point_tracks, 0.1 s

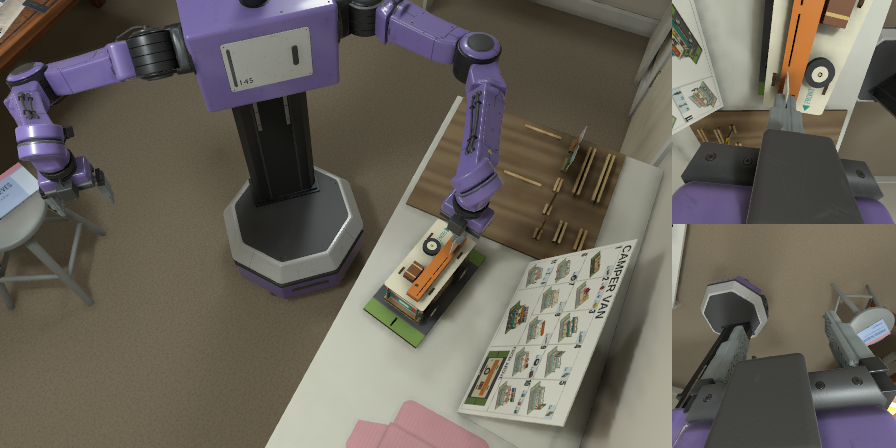R -540 -47 1270, 3 49 87, -96 25 -11, 94. L 266 26 1267, 3 49 87, -77 -54 33, 0. Base. Camera 1298, -3 -49 -87
0: (60.7, 169.2, 1.165)
1: (111.3, 194.6, 1.276)
2: (58.0, 207.5, 1.263)
10: (467.9, 206.0, 1.163)
11: (454.7, 232.4, 1.271)
12: (462.6, 237.6, 1.264)
base: (0.000, 0.000, 0.000)

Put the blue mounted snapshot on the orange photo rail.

0: (60.7, 169.2, 1.165)
1: (111.3, 194.7, 1.276)
2: (57.9, 207.5, 1.263)
10: (467.9, 206.3, 1.164)
11: (451.9, 230.9, 1.274)
12: (465.4, 239.7, 1.262)
